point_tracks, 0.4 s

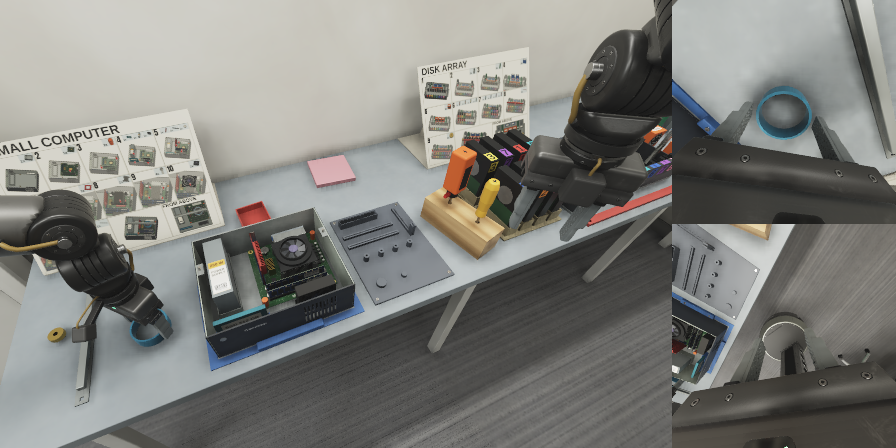R 289 1 463, 0 68 73, 93 26 -25, 56. L -381 201 667, 0 68 73, -92 -28 26, 84. Base. Head -3 47. Camera 647, 0 -68 -73
0: (588.5, 152.0, 0.375)
1: (511.8, 216.7, 0.473)
2: (570.4, 230.8, 0.454)
10: (119.0, 290.8, 0.580)
11: (127.8, 313.4, 0.681)
12: (167.5, 331.7, 0.654)
base: (0.000, 0.000, 0.000)
head: (-0.051, 0.819)

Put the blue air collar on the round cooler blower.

0: (588.7, 152.1, 0.375)
1: (512.0, 216.8, 0.472)
2: (570.6, 230.9, 0.454)
10: (121.0, 293.4, 0.585)
11: (129.4, 315.4, 0.687)
12: (168.9, 333.6, 0.660)
head: (-0.049, 0.821)
